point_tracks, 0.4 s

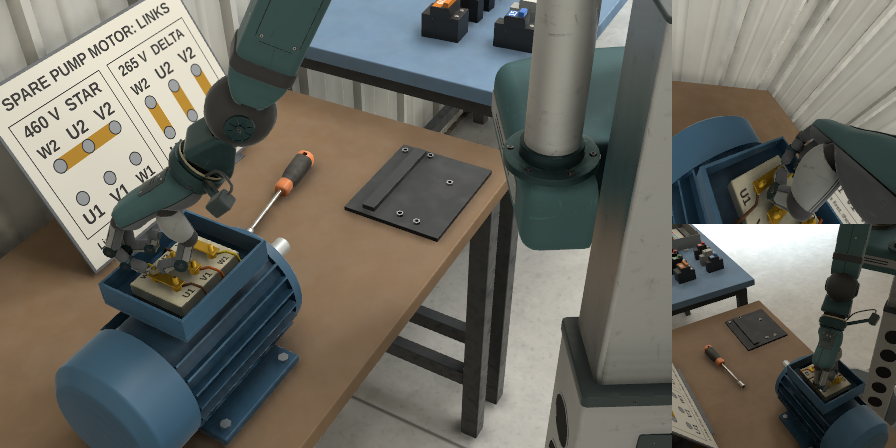R -212 57 991, 1 83 55, -100 -5 8, 4, tips 19 34 105, 19 61 108, 7 44 71. Base. Camera 868, -6 -77 -64
0: (139.9, 183.5, 0.925)
1: (163.6, 272.4, 0.990)
2: (143.6, 271.3, 0.992)
3: (0.019, 0.034, 0.105)
4: (0.019, 0.061, 0.108)
5: (0.007, 0.044, 0.071)
base: (0.000, 0.000, 0.000)

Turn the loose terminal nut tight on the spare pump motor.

0: (139.9, 183.3, 0.925)
1: (161.9, 272.1, 0.990)
2: (145.2, 271.2, 0.992)
3: (0.009, 0.037, 0.105)
4: (0.028, 0.056, 0.108)
base: (0.000, 0.000, -0.001)
